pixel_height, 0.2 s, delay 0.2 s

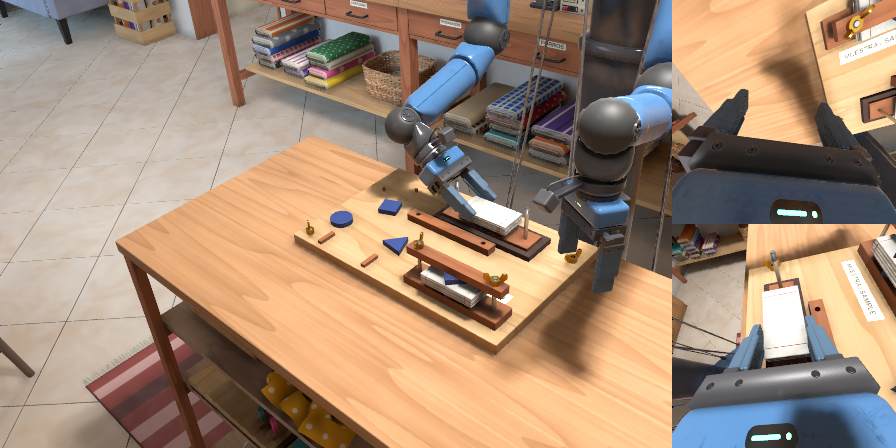R 203 761 1116, 59 54 -60, -71 1 -70, 57. L 305 669 802, -5 100 -6, -20 5 98, 94. Base. Camera 837, -6 57 82, 99 10 0

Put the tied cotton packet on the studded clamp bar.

R478204075500500500515 L583263168 B500500500
